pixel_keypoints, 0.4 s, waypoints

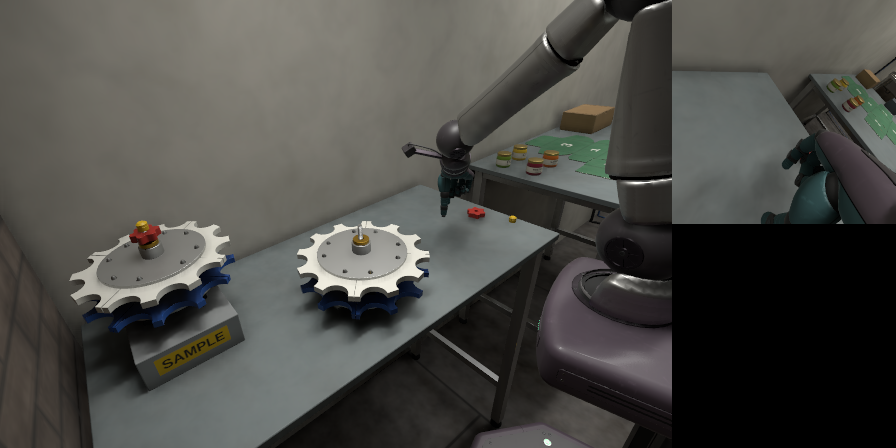R 286 -49 923, 5 87 49, 39 -47 79, 36, tips 15 12 125, 15 81 125, 6 44 75, -10 40 66, -22 39 60. Base. Camera 1374, -8 -87 -48

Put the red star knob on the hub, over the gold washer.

R645402617637466618643457600t500500500i500500500m500500500r500500500l501500499
